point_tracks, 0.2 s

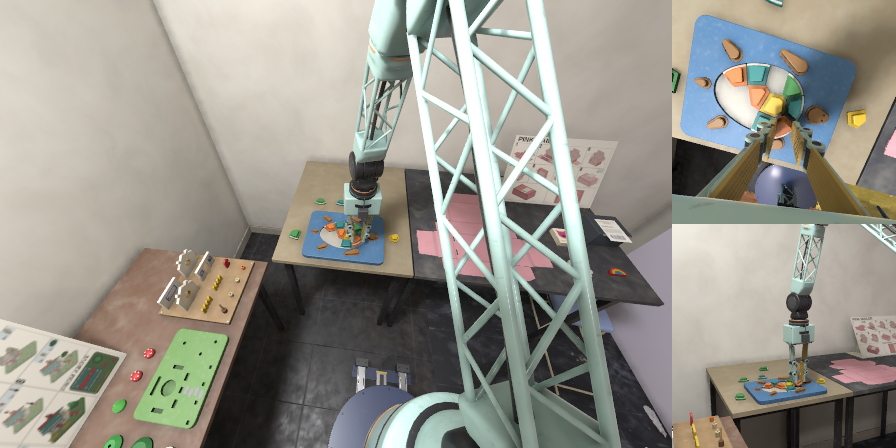R 87 47 956, 0 65 76, 100 -1 1, 30. Base. Camera 1582, 0 -65 -76
0: (359.1, 214.4, 0.865)
1: (350.6, 235.0, 0.956)
2: (363.0, 234.8, 0.956)
base: (0.000, 0.000, 0.000)

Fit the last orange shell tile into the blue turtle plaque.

0: (359.0, 214.4, 0.865)
1: (350.7, 235.0, 0.956)
2: (362.8, 234.8, 0.956)
